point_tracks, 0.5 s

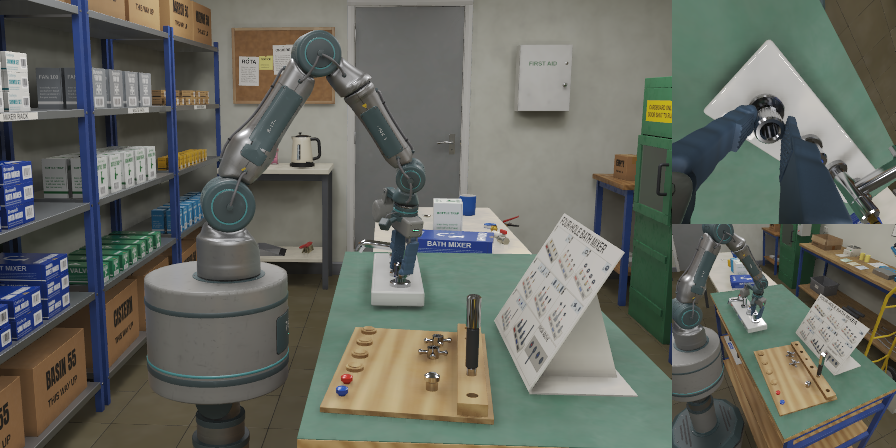R 161 107 1894, -10 92 38, -42 -38 82, 35. Base. Camera 528, 0 -98 -17
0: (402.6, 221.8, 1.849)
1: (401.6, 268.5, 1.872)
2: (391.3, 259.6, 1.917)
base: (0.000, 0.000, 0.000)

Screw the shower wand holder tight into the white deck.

0: (400.8, 222.7, 1.845)
1: (400.2, 268.6, 1.872)
2: (398.7, 260.7, 1.914)
